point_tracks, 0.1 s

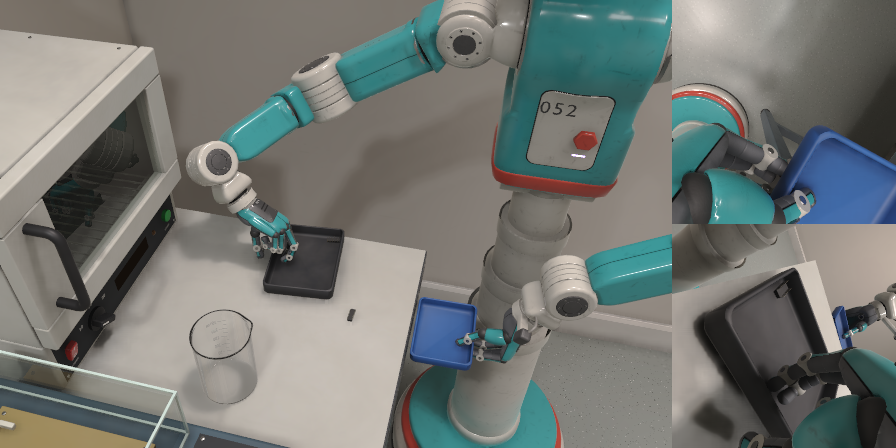R -93 44 932, -2 87 49, 99 9 -12, 26, tips 10 13 82, 16 49 83, 4 49 83, -7 26 43, -14 25 39. L 170 163 843, -91 11 40, -30 -83 -47, 0, tips 11 -25 81, 14 -34 83, 3 -34 82, -8 -33 80, -19 -32 72. Camera 671, -1 -74 -67
0: (269.6, 179.3, 0.874)
1: (256.7, 251.4, 0.935)
2: (287.3, 254.4, 0.930)
3: (0.010, 0.013, 0.082)
4: (0.016, 0.049, 0.083)
5: (0.004, 0.049, 0.083)
6: (-0.007, 0.026, 0.043)
7: (-0.014, 0.025, 0.039)
10: (556.5, 342.1, 0.794)
11: (460.6, 339.3, 0.838)
12: (463.7, 350.4, 0.847)
13: (0.011, -0.025, 0.081)
14: (0.014, -0.034, 0.083)
15: (0.003, -0.034, 0.082)
16: (-0.008, -0.033, 0.080)
17: (-0.019, -0.032, 0.072)

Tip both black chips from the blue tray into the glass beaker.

0: (269.7, 179.4, 0.874)
1: (257.4, 251.6, 0.935)
2: (286.6, 254.4, 0.930)
3: (0.010, 0.016, 0.082)
4: (0.016, 0.046, 0.083)
5: (0.004, 0.046, 0.083)
7: (-0.014, 0.025, 0.040)
10: (556.4, 342.0, 0.794)
11: (460.5, 339.2, 0.838)
12: (463.6, 350.3, 0.847)
13: (0.010, -0.044, 0.073)
14: (0.012, -0.016, 0.073)
15: (0.003, -0.031, 0.080)
16: (-0.007, -0.032, 0.079)
17: (-0.015, -0.029, 0.070)
